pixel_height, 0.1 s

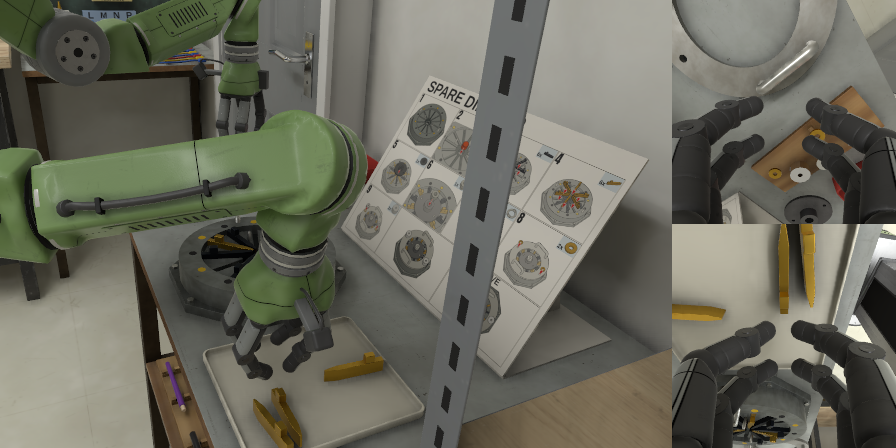R -45 410 507, -13 96 26, -89 0 -46, 12, tips 19 -14 147, 18 14 147, -18 14 147, -18 -14 146. L -155 362 1060, 0 100 0, 23 0 97, 34, tips 18 25 147, 18 -25 147, -18 -25 147, -18 25 147. Base. Camera 472, 3 44 90, 100 -6 0

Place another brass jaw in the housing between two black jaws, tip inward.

R275363056499501499499t500501500i500500500m500500500r500500500 L242140110500500500499t500500500i500500500m500499500r500500500 B500500500
